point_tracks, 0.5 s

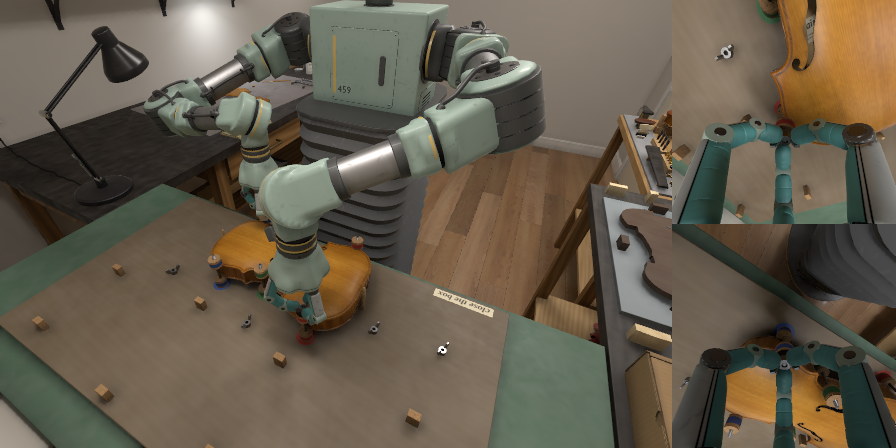R -169 -26 801, 0 79 62, 89 28 -36, 12, tips 0 -13 132, 14 4 132, -12 7 133. L -58 150 578, 0 79 62, 42 -56 72, 13, tips 0 17 131, 12 -4 133, -12 -8 133. Base. Camera 1392, 0 -78 -62
0: (257.9, 168.2, 0.727)
1: (260.0, 210.4, 0.807)
2: (270.6, 213.9, 0.796)
3: (0.000, -0.013, 0.132)
4: (0.014, 0.004, 0.132)
5: (-0.012, 0.007, 0.133)
10: (297.4, 259.5, 0.504)
11: (306.6, 302.0, 0.589)
12: (297.4, 316.0, 0.566)
13: (0.000, 0.017, 0.131)
14: (0.012, -0.004, 0.133)
15: (-0.012, -0.008, 0.133)
base: (0.000, 0.000, 0.000)

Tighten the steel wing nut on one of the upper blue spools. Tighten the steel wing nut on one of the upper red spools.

0: (258.0, 168.1, 0.726)
1: (252.8, 212.9, 0.798)
2: (277.9, 211.0, 0.803)
3: (0.000, -0.026, 0.134)
4: (0.025, 0.015, 0.132)
5: (-0.024, 0.013, 0.132)
10: (297.6, 259.0, 0.503)
11: (301.2, 295.6, 0.599)
12: (303.9, 322.4, 0.554)
13: (0.000, 0.026, 0.132)
14: (0.024, -0.014, 0.132)
15: (-0.023, -0.014, 0.132)
